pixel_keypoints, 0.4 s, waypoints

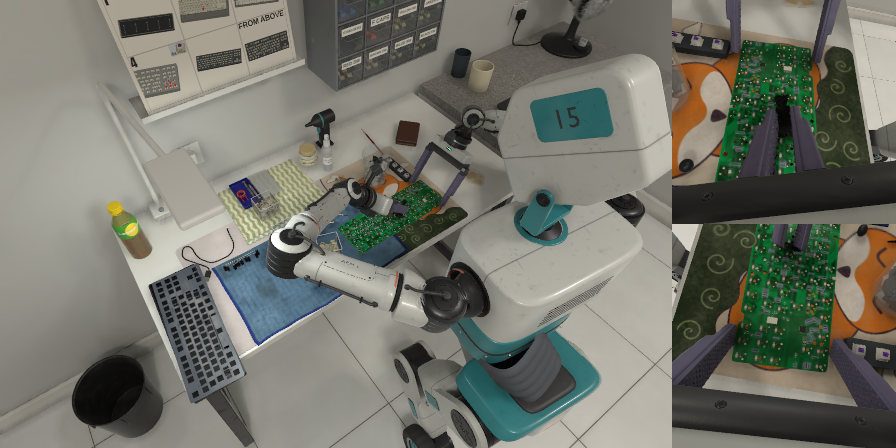R 291 -106 1367, -40 78 48, -60 -62 50, 119. L 193 -48 1301, 64 13 75, 67 38 -64, 16. Base. Camera 1021, -1 -62 -78

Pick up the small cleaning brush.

R610400501604466503576432498 L539466502565478505558473500 B500500500
